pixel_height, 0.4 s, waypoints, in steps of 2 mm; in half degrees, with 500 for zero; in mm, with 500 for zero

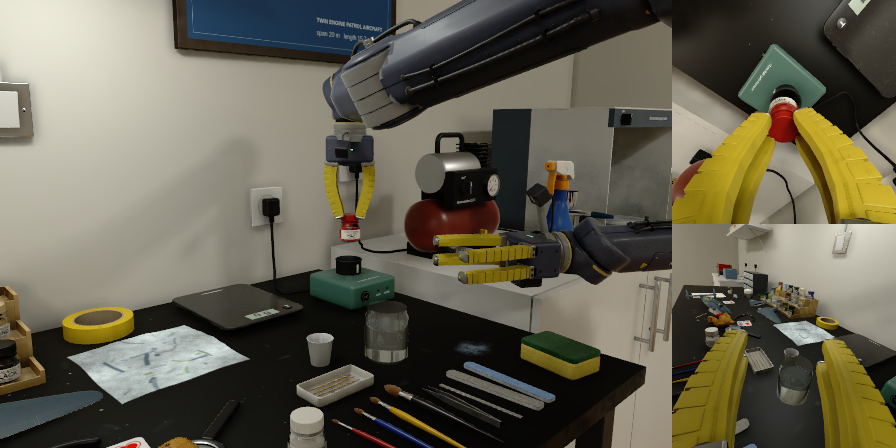R 166 195 796, -98 0 -22, -22 0 98, 75. L 27 179 1086, 0 100 -1, -100 0 6, 20. Camera 1104, 0 18 98, 100 0 0

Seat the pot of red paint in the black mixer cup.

R449257454500500500499 L348213463501500501483
